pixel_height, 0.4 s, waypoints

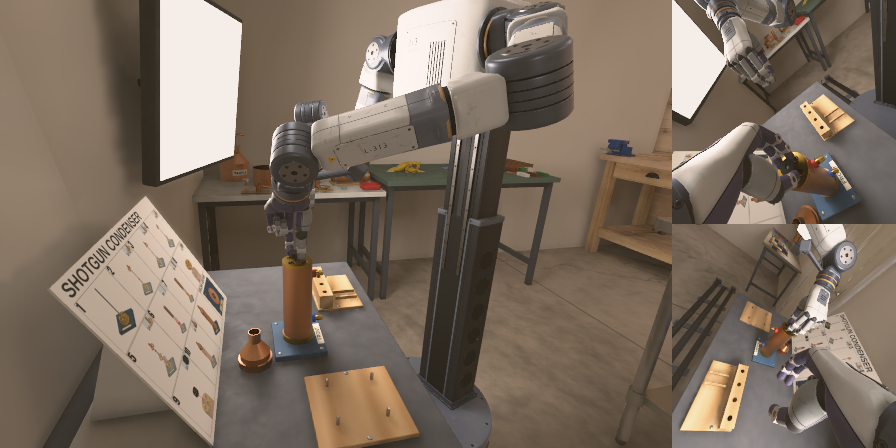R -58 225 866, 0 100 -1, -11 -1 -99, 35, tips 15 21 124, 24 71 125, 7 72 125, -10 40 66, -22 39 60. L -67 266 641, 0 100 0, 22 0 -97, 13, tips 22 -32 123, 26 -61 126, 4 -58 124, -10 -42 57, -22 -41 51. Base. Camera 464, 1 31 95, 100 -3 0

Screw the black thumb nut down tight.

R309199240t500500500i500500500r500500500l500500500 L297250199500501500512t500506500i500492500m500493500r500501501l500501501 B500500500
